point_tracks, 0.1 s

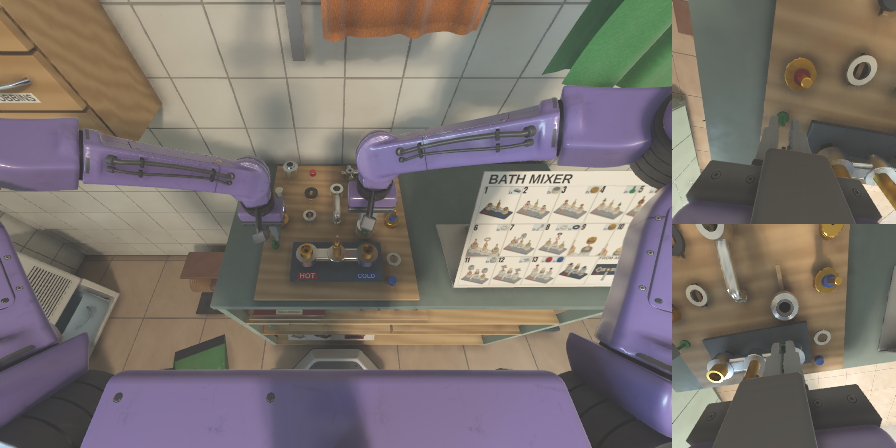R 73 -4 599, 0 53 85, 100 0 0, 7. L -167 26 655, 0 54 84, 100 0 0, 18. Base. Head 0 57. Camera 629, 0 -54 -84
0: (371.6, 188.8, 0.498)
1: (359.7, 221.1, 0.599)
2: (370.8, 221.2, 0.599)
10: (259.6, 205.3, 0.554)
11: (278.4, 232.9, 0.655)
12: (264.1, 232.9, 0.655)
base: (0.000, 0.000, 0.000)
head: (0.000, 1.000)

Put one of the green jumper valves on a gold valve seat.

0: (376.0, 202.5, 0.467)
1: (364.2, 234.5, 0.569)
2: (373.0, 234.5, 0.569)
10: (259.6, 205.3, 0.554)
11: (278.4, 232.8, 0.655)
12: (264.1, 232.9, 0.655)
